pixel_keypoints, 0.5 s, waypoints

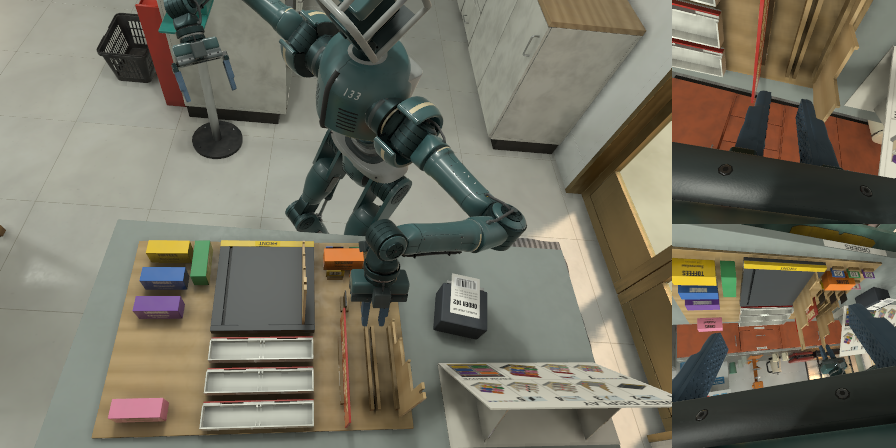R -324 -343 1100, 27 92 29, 88 -36 32, 110. L 78 200 896, -7 82 57, 100 2 9, 25. Base. Camera 1086, 9 -54 -84

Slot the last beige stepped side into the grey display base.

R358229500 L586668505584715518564716518 B500500500
